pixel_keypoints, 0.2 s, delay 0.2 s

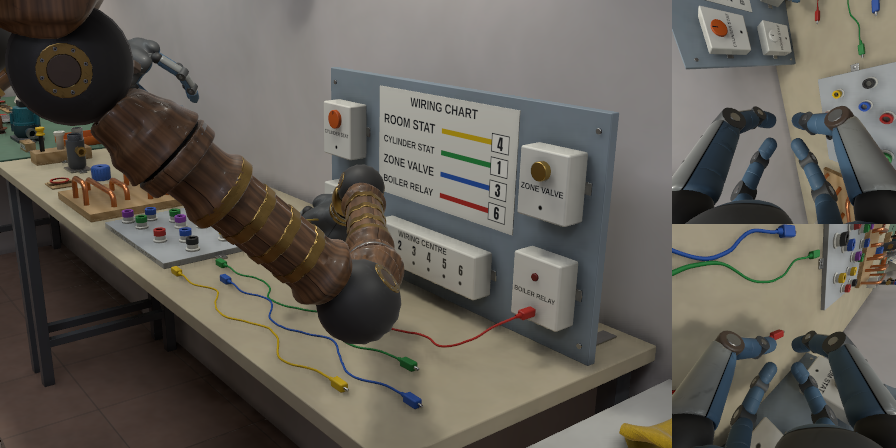R -37 53 1659, -29 42 86, 47 -72 51, 37, tips 0 -28 179, 28 0 178, 0 28 178, -28 0 178. L -335 -270 1781, 73 55 41, -23 76 -61, 38, tips 0 29 179, 29 0 179, 0 -28 179, -29 0 179. Base. Camera 632, -1 -95 -30

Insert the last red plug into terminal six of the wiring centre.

R489519531466569529481537530i500500500m500500500r500500500 L304266500343332499353303501t500500499i500500500m500500500r500500500
